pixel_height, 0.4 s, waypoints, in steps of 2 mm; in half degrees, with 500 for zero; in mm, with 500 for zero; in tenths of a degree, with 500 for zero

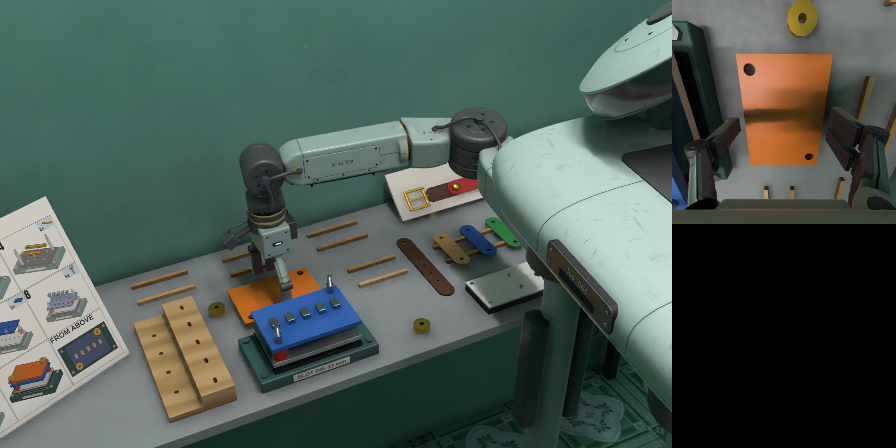R -156 957 1207, 0 100 0, -41 0 91, 105. Base. Camera 1774, -3 57 82, 100 5 0

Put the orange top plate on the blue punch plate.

R274285409500500500505 B500500500
